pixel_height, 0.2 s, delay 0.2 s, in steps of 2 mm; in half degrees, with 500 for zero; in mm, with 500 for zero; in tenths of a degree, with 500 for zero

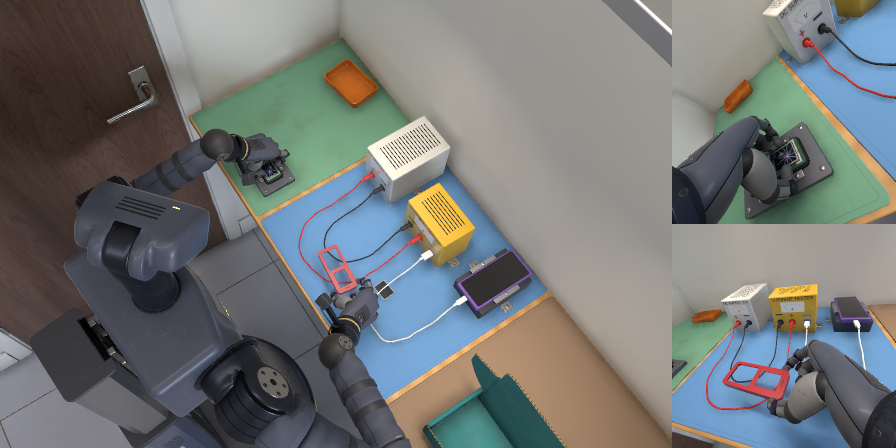R 23 1448 518, -32 71 63, 89 -1 46, 29, tips 17 17 124, 14 76 125, 6 45 63, -10 43 56, -22 41 51. L -174 1501 851, 0 100 0, -84 0 -54, 16, tips 17 -27 107, 17 -72 108, 6 -44 75, -10 -40 67, -21 -39 60. Base. Camera 2372, 0 91 42, 100 0 0

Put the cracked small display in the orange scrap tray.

R347287462500500500484t500522495i503478495m500500500r500499500l501500500 L268169435500500500496t500498499i501505499m500500497r500500497l500500497 B500500500
